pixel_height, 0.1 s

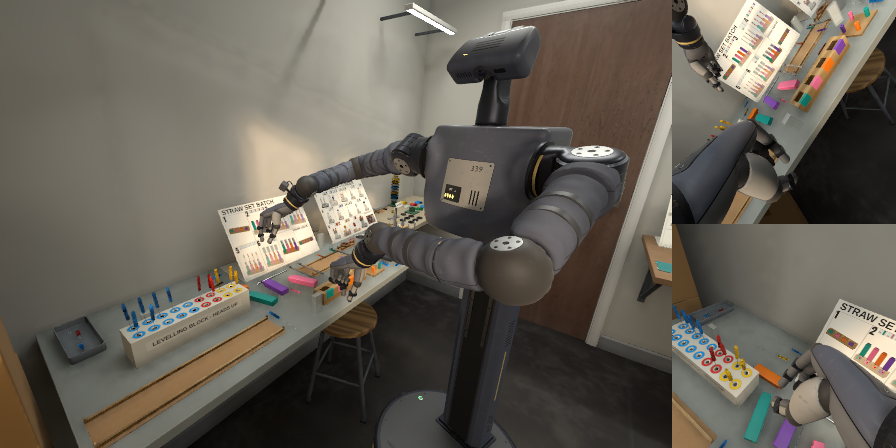R -230 380 961, -19 91 -38, -90 0 44, 5, tips 15 32 125, 15 61 125, 7 43 74, -10 40 66, -21 39 59. L 34 450 734, -15 99 -9, 51 0 -86, 6, tips 15 -32 125, 16 -62 126, 6 -44 74, -10 -40 66, -22 -39 60. Base. Camera 603, 0 32 95, 100 -1 0

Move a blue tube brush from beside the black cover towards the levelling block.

R265238224500500500501t500500500i500500500m500500500r500500500l500500500 L346293154500500500499t500499500i500501500m500500500r500500500l500499500 B503500471
